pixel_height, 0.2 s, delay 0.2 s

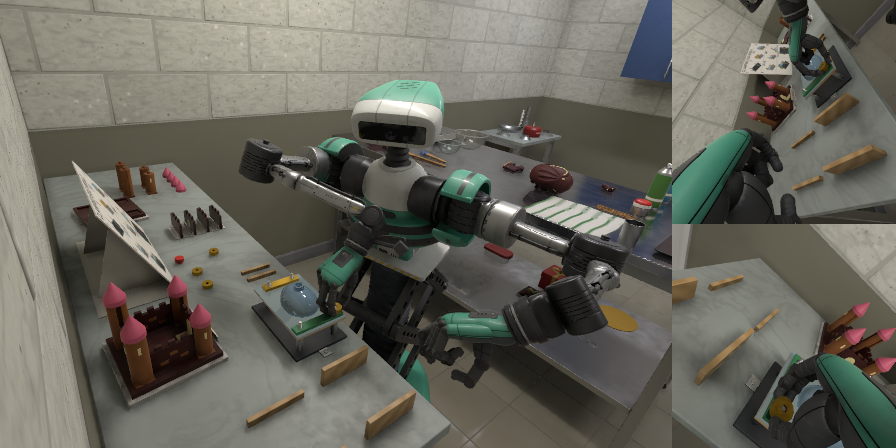R 43 570 714, -1 100 0, -73 -1 -68, 20, tips 15 31 123, 24 65 125, 7 68 125, -10 40 63, -21 39 57. L 197 471 441, -35 91 -23, 80 16 -57, 16, tips 17 -26 107, 17 -69 108, 6 -44 74, -10 -40 66, -21 -39 60. Base. Camera 658, 3 45 89, 100 -7 0

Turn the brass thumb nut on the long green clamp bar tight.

R337305090500520500485t505539480i497479492m498475488r500500496l500501496 L439372187500500500499t500501500i500500500m500500500r500500500l500500499 B500500500
